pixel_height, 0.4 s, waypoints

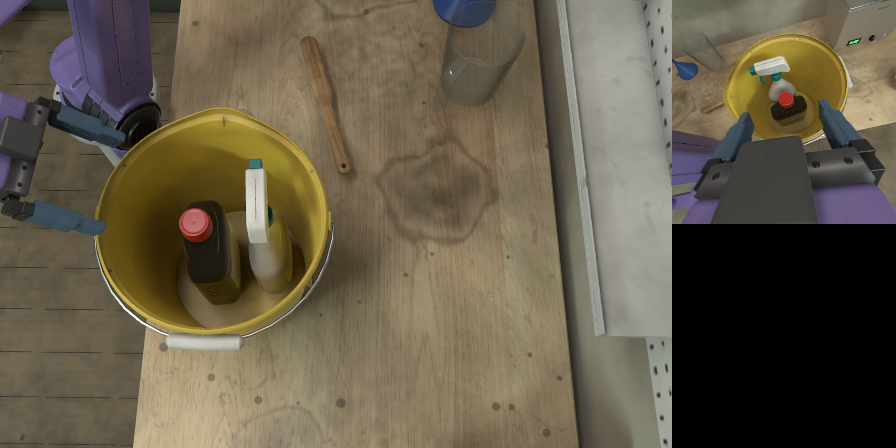R -252 655 273, 74 67 -7, -9 0 -100, 94. Camera 1001, 1 95 32, 100 -1 0

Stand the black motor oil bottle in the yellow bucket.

R098179348500500500500
